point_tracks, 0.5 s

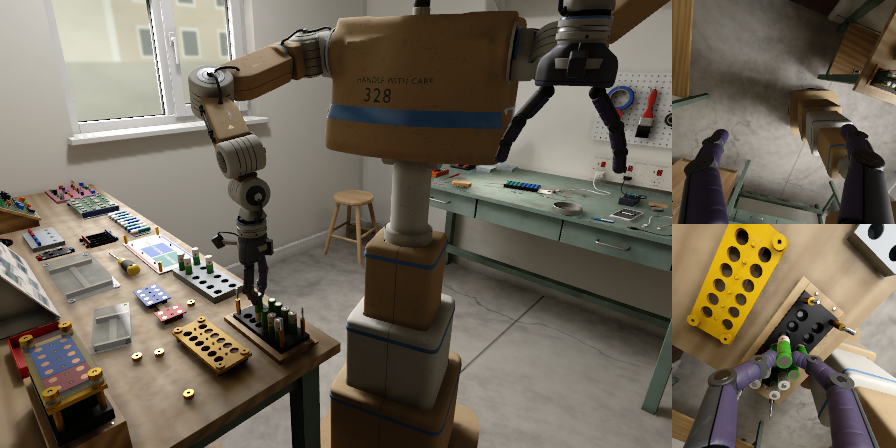R -169 155 910, 1 93 37, 19 -37 91, 12, tips 0 -15 145, 0 14 146. L 311 -93 589, 0 93 37, -90 -16 40, 126, tips 0 75 146, 0 -74 147. Base. Camera 1371, 0 -93 -36
0: (252.5, 244.0, 0.866)
1: (254.2, 298.5, 0.895)
2: (259.4, 290.7, 0.925)
3: (0.000, -0.015, 0.145)
4: (0.000, 0.014, 0.146)
10: (575.4, 65.2, 0.545)
11: (502.1, 152.0, 0.619)
12: (618.7, 161.9, 0.560)
13: (0.000, 0.075, 0.146)
14: (0.000, -0.074, 0.147)
base: (0.000, 0.000, 0.000)

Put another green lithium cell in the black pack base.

0: (253.6, 256.7, 0.877)
1: (256.0, 308.7, 0.912)
2: (259.3, 303.7, 0.930)
3: (0.000, 0.000, 0.139)
4: (0.000, -0.008, 0.136)
10: (575.3, 65.1, 0.546)
11: (502.0, 151.9, 0.619)
12: (618.6, 161.8, 0.560)
